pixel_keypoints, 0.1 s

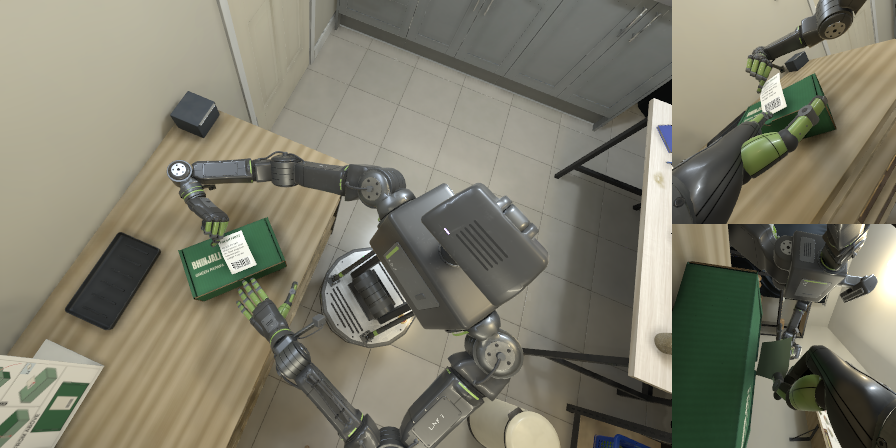R -347 60 890, -6 99 12, 95 10 -30, 0, tips 32 58 114, 19 38 119, 6 46 62, -10 43 56, -22 42 50. L -185 244 911, -15 9 98, 66 75 3, 74, tips 109 -59 60, 27 -144 96, 4 -153 102, -18 -145 97, -40 -123 85. Base. Camera 1885, 9 -32 -94

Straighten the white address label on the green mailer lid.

R379468502375529503383531501t487506497i503486491m500500500r500499500l500500500 L437630502451638502428599502t501501499i500500501m500500500l500500500 B500500500
